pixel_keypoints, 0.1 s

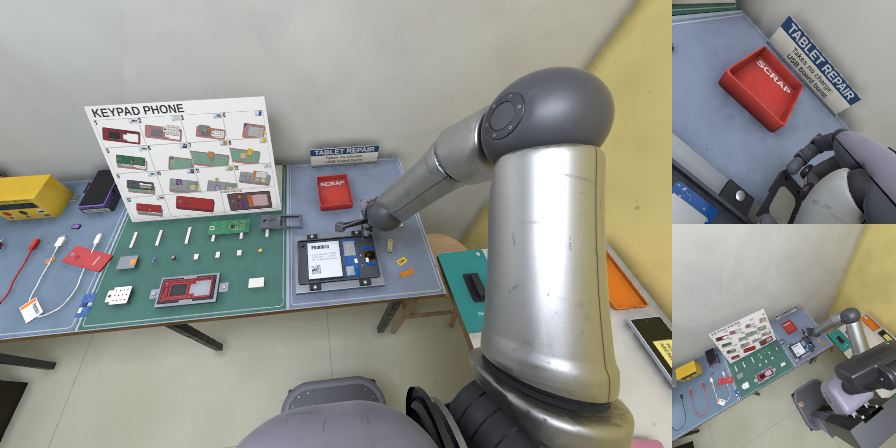R 73 2 706, -5 58 81, 0 -81 58, 26, tips 13 13 91, 13 65 91, 5 38 53, -9 36 47. Base. Camera 1442, 0 -57 -82

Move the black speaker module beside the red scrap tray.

R531433578524484575525471561t500509498i501491497m500500500r500500500 B500500500
